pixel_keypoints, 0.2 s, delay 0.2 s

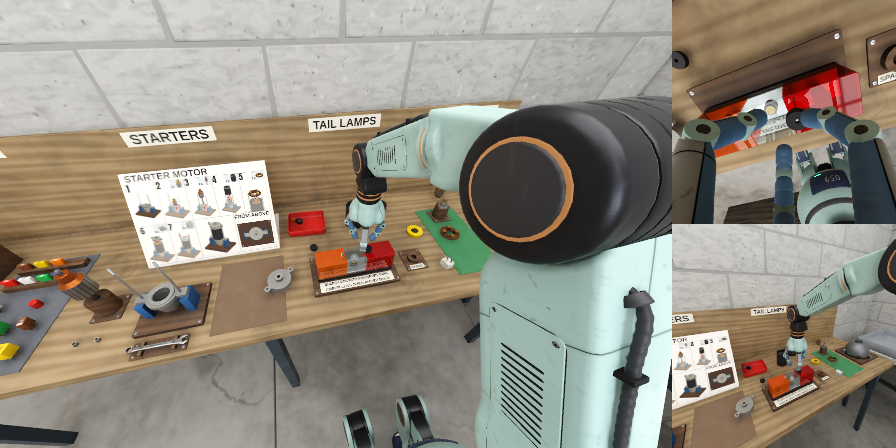R 79 45 650, 0 73 69, 79 42 -45, 38, tips 0 -27 147, 23 13 147, -23 14 147. Base. Camera 615, 0 -72 -69

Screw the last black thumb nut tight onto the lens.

R514466524501517494523512548t500500500i500500500m500500500 B500500500
